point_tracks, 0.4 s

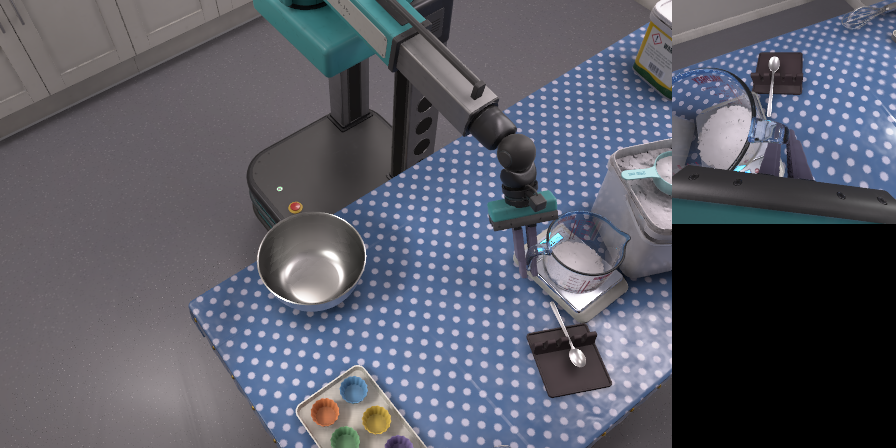R 406 97 1393, 21 88 43, -98 19 8, 10. Camera 1282, -4 -56 -82
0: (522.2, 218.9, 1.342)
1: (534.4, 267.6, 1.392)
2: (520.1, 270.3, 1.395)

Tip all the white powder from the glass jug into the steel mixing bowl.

0: (521.9, 214.4, 1.325)
1: (533.4, 263.8, 1.375)
2: (523.7, 265.8, 1.378)
